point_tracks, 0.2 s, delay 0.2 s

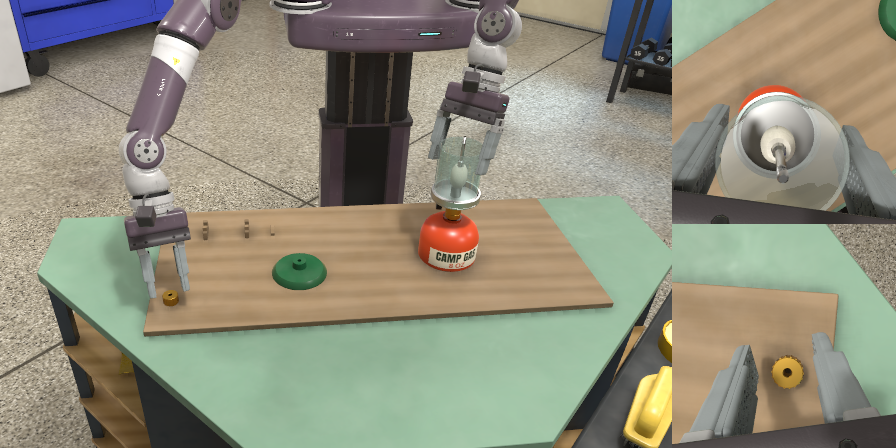R -276 102 1010, 13 97 19, -93 19 -31, 42. L 209 -110 1048, -23 93 28, -81 -35 48, 79. Base. Camera 711, 3 -83 -56
0: (153.6, 213.7, 0.987)
1: (186.3, 280.9, 1.019)
2: (147.9, 289.1, 1.000)
10: (478.2, 89.0, 1.014)
11: (431.9, 150.4, 1.072)
12: (484.0, 167.5, 1.024)
base: (0.000, 0.000, 0.000)

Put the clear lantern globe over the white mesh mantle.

0: (153.7, 213.7, 0.988)
1: (186.3, 280.8, 1.020)
2: (147.9, 289.1, 1.000)
10: (478.4, 89.6, 1.016)
11: (434.6, 151.7, 1.071)
12: (481.6, 167.1, 1.029)
